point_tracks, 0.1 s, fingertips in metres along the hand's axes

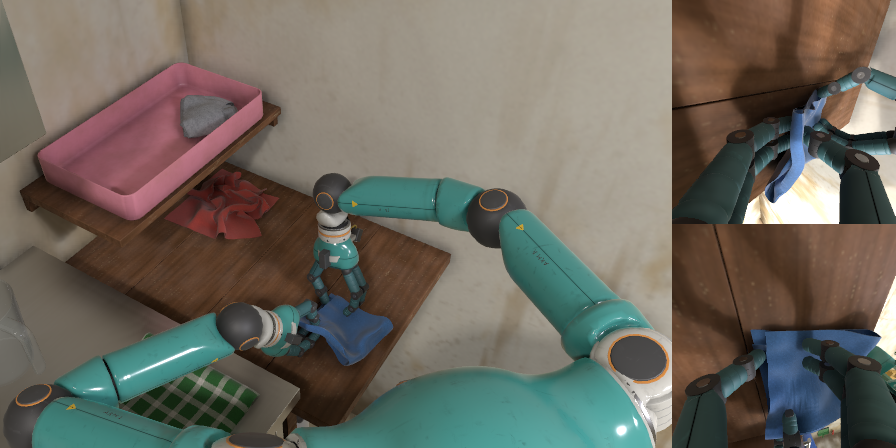R 3 150 1311, 4 88 48, 85 23 -48, 40, tips 0 -30 146, 12 28 146, -12 28 147. L -50 202 1243, 42 19 89, 40 -92 1, 2, tips 0 23 144, 12 5 145, -12 4 145. Base. Camera 1848, 2 -73 -68
0: (334.3, 247.4, 1.253)
1: (323.4, 296.1, 1.326)
2: (349.9, 304.9, 1.297)
3 thumb: (0.000, -0.030, 0.146)
4 index: (0.012, 0.028, 0.146)
5 middle: (-0.012, 0.028, 0.147)
10: (275.5, 329.1, 1.136)
11: (310.3, 327.1, 1.243)
12: (305.5, 338.1, 1.243)
13 thumb: (0.000, 0.023, 0.144)
14 index: (0.012, 0.005, 0.145)
15 middle: (-0.012, 0.004, 0.145)
base: (0.000, 0.000, 0.000)

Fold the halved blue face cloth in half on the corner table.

0: (334.5, 247.7, 1.255)
1: (323.5, 296.2, 1.327)
2: (350.5, 305.2, 1.297)
3 thumb: (0.000, -0.031, 0.146)
10: (275.7, 328.3, 1.136)
11: (310.3, 326.9, 1.243)
12: (306.0, 336.9, 1.243)
13 thumb: (0.000, 0.019, 0.143)
14 index: (0.012, -0.006, 0.146)
15 middle: (-0.012, -0.007, 0.146)
